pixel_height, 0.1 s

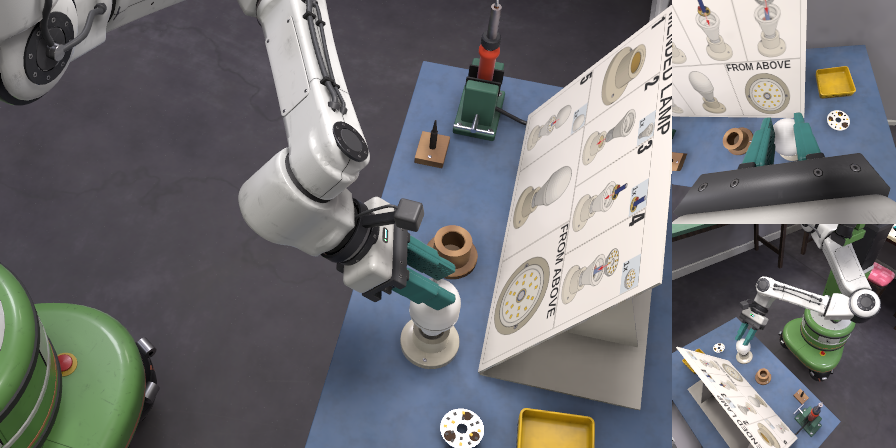R 113 990 622, 75 66 -4, -6 0 -100, 29. Camera 1126, 0 82 58, 100 0 0

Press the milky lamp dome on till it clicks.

R437288125500500501499
